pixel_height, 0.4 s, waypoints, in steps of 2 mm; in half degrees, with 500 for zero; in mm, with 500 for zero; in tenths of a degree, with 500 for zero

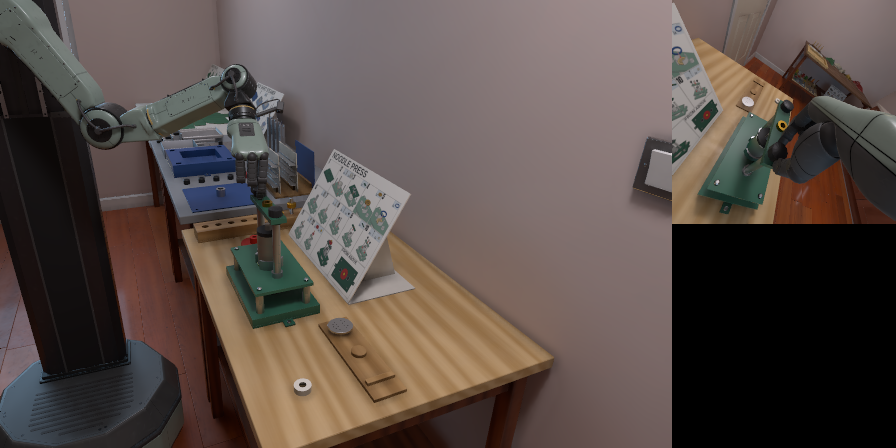R -177 386 1063, 0 100 0, 27 0 -96, 11, tips 16 34 149, 24 75 150, 8 53 85, -14 50 75. Base. Camera 1397, 1 40 91, 100 -3 0

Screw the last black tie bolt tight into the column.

R257188506500500500509t503493500i497507500m500500499r500500499
